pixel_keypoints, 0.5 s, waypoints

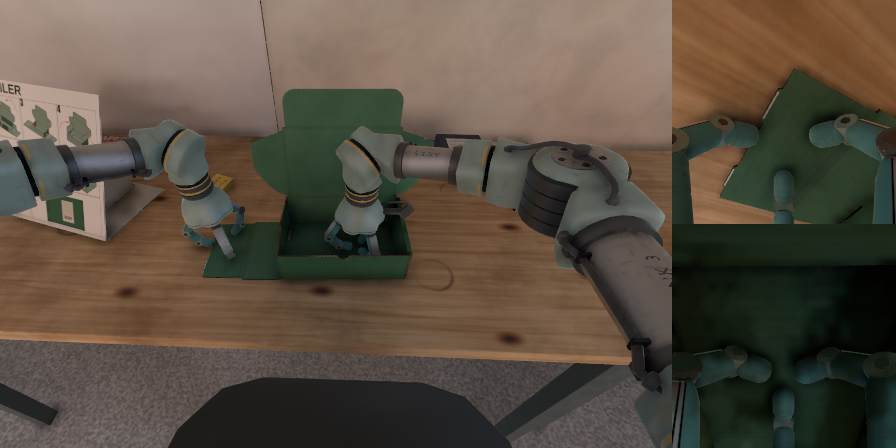R 45 56 691, 0 70 71, -50 62 -61, 21, tips 0 -20 127, 16 8 127, -16 8 127. L -238 44 694, 10 70 70, 49 -65 58, 47, tips 0 32 133, 28 -16 133, -27 -16 133. Base. Head 2 45. Camera 522, 0 -71 -70

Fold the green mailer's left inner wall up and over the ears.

R523484513525532516514557504t500495505i506504505m494504505 L372468505402516501383544507t500499500i499502501m500500500 B500500500 E500500
